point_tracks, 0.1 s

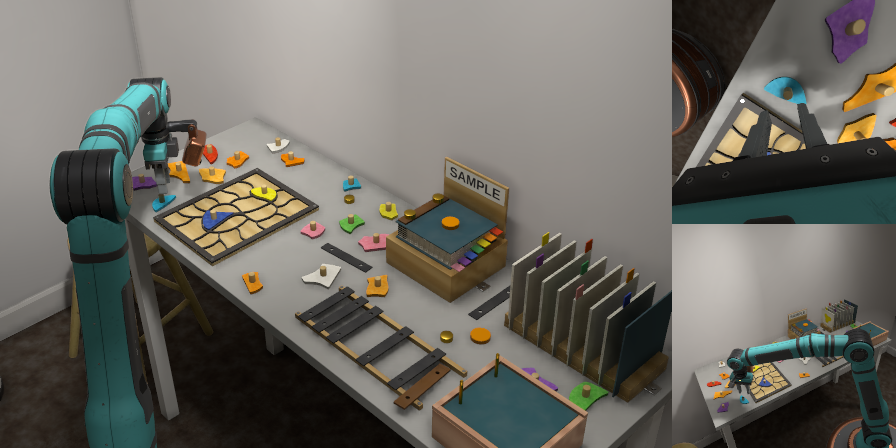R -399 -94 2132, 4 81 58, -3 -58 82, 36. Base. Camera 1212, -4 -81 -58
0: (154.9, 137.5, 2.063)
1: (161.6, 189.0, 2.109)
2: (164.4, 176.0, 2.155)
base: (0.000, 0.000, 0.000)

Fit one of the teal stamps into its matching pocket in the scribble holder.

0: (151.0, 141.3, 2.077)
1: (157.8, 192.3, 2.124)
2: (159.7, 179.3, 2.169)
